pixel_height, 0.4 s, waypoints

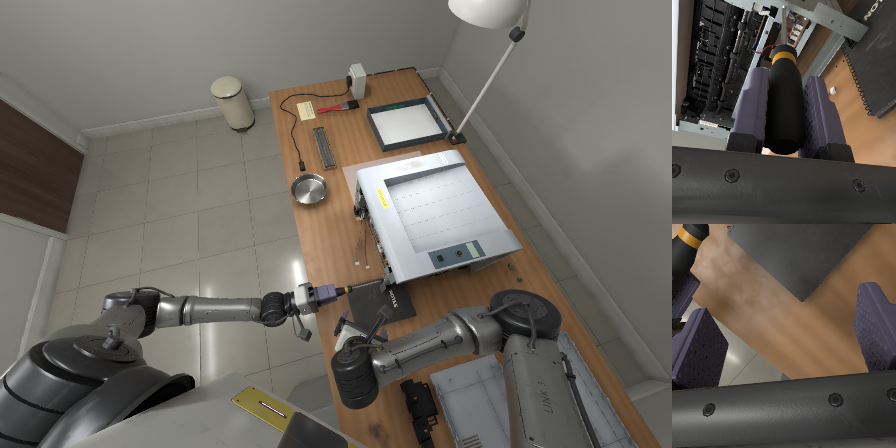R 67 632 -10, 20 88 43, 90 0 -43, 94. L -13 696 83, 97 0 26, 7 96 -27, 24. Base. Head 24 66. Camera 826, 0 91 41, 100 0 0

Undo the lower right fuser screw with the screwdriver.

R362326194499501500500 L333292128396499472477 B500500500 E499500
